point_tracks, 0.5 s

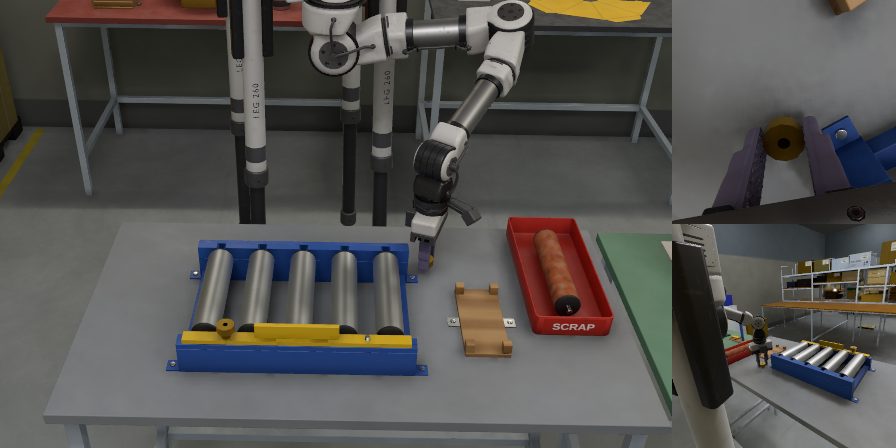R 179 69 1620, -1 83 56, -35 52 -78, 29. Base. Camera 989, 1 -83 -56
0: (430.2, 207.2, 1.553)
1: (428.6, 251.2, 1.640)
2: (422.1, 265.1, 1.601)
base: (0.000, 0.000, 0.000)

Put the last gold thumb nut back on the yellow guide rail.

0: (430.8, 200.3, 1.544)
1: (427.2, 248.8, 1.619)
2: (424.7, 254.5, 1.604)
